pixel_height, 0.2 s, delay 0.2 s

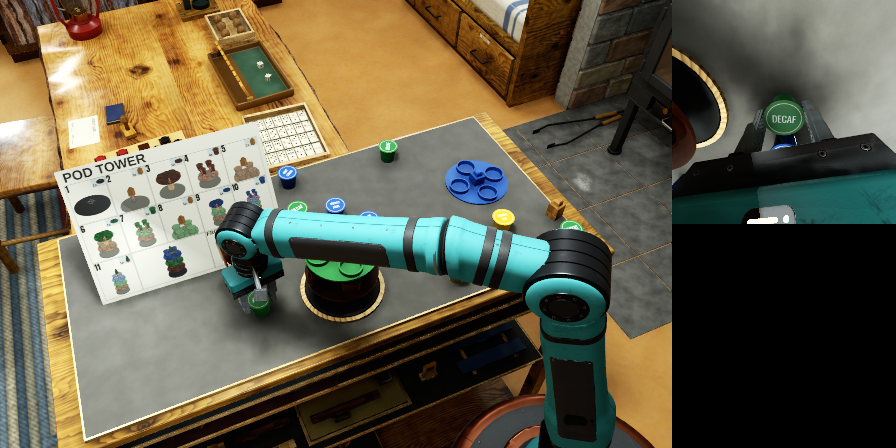R -186 1043 716, 0 100 0, -85 0 -52, 50. Camera 1097, -2 75 66, 100 2 0

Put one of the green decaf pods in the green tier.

R265271143500481500498
